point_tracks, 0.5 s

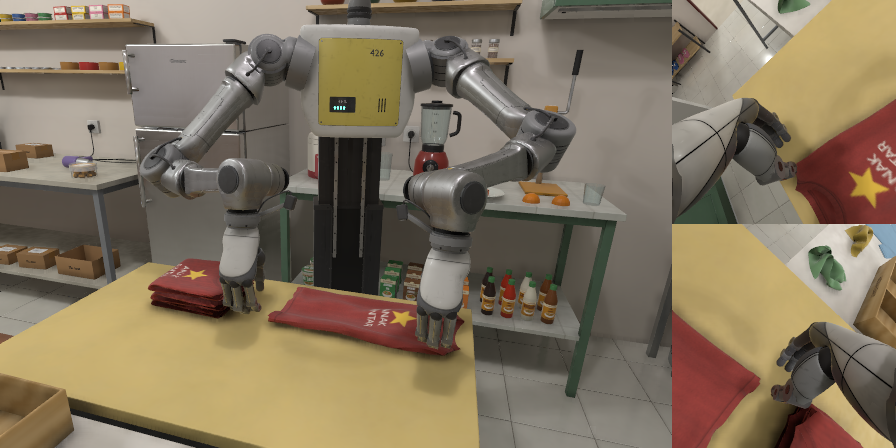R -158 141 826, 8 71 70, -18 70 -69, 30, tips 15 27 134, 25 74 136, 6 74 136, -11 74 131. L 167 174 726, 14 72 68, 31 -68 66, 32, tips 15 -26 134, 24 -75 135, 6 -74 136, -11 -75 132. Base. Camera 472, 2 -95 -31
0: (241.2, 254.2, 0.743)
1: (259.4, 284.1, 0.844)
2: (251.4, 304.9, 0.809)
3: (0.015, 0.027, 0.134)
4: (0.025, 0.074, 0.136)
5: (0.006, 0.074, 0.136)
6: (-0.011, 0.074, 0.131)
10: (432.4, 279.9, 0.645)
11: (433.6, 310.8, 0.743)
12: (428.7, 336.0, 0.709)
13: (0.015, -0.026, 0.134)
14: (0.024, -0.075, 0.135)
15: (0.006, -0.074, 0.136)
16: (-0.011, -0.075, 0.132)
base: (0.000, 0.000, 0.000)

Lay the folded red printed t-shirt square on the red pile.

0: (248.5, 229.2, 0.739)
1: (258.4, 274.1, 0.823)
2: (252.3, 290.8, 0.780)
10: (429.8, 245.1, 0.668)
11: (432.2, 293.7, 0.747)
12: (423.5, 312.3, 0.707)
15: (0.007, -0.075, 0.135)
16: (-0.011, -0.074, 0.132)
